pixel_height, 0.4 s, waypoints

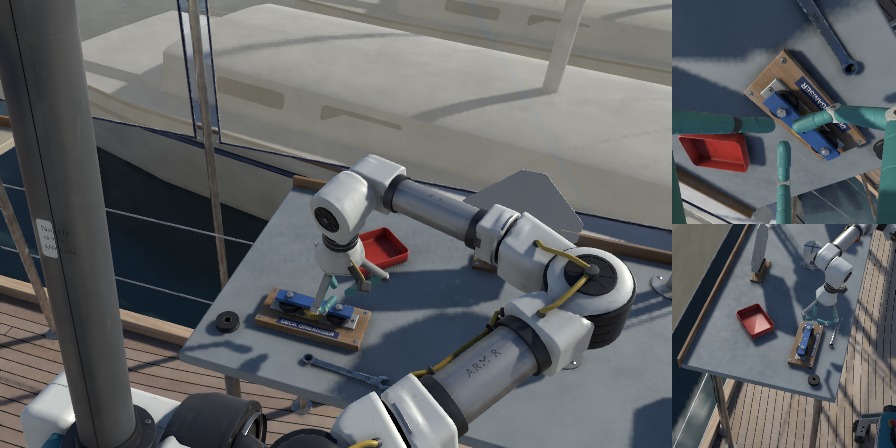R 34 765 760, 2 96 27, -100 2 3, 21, tips 0 -17 168, 15 8 168, -15 8 168. Camera 855, 2 61 79, 100 -4 0

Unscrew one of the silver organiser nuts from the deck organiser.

R338313032469531508501t500500500i500500500m500500500
